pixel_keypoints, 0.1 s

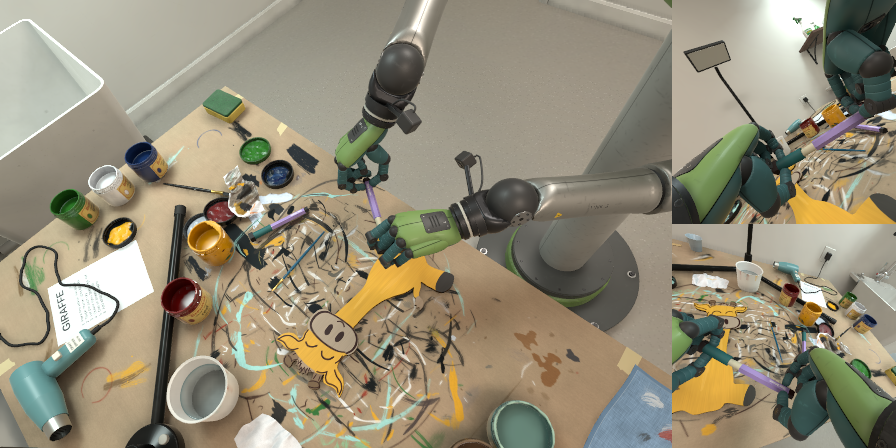R 60 -67 757, 30 65 70, -94 32 11, 1, tips 18 35 107, 19 57 107, 6 45 63, -10 39 105, -22 42 51. L 75 47 693, -51 53 68, 83 10 55, 2, tips 18 -34 106, 19 -57 107, 7 -45 63, -10 -40 108, -21 -42 51. Camera 1492, -15 -49 -86

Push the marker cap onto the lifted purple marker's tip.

R513369500535443500527447499t500505498i501495497m500500500r500500500l500500500 L587472511544531507537529512t501490496i502510494m500501501r500500499l500501501
